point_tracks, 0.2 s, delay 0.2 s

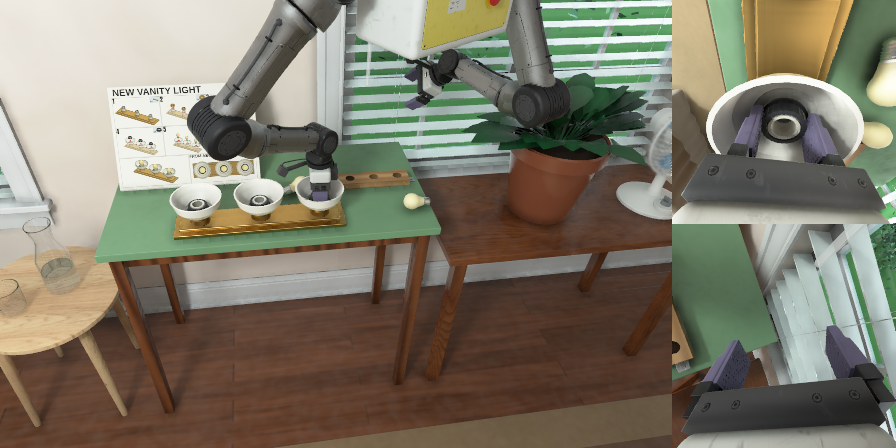R 236 -417 1541, -61 23 76, 5 -94 33, 94. L -45 -80 1360, -2 78 63, -8 -63 77, 48. Base. Camera 874, 2 -78 -63
0: (439.7, 72.2, 1.451)
1: (410.2, 105.6, 1.523)
2: (410.2, 74.6, 1.560)
10: (318.6, 156.6, 1.284)
11: (317.9, 186.9, 1.387)
12: (319.3, 201.3, 1.334)
base: (0.000, 0.000, 0.000)

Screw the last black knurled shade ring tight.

0: (439.9, 72.1, 1.451)
1: (410.3, 105.5, 1.523)
2: (410.3, 74.5, 1.560)
10: (318.8, 156.1, 1.284)
11: (329.2, 187.4, 1.384)
12: (308.0, 199.9, 1.336)
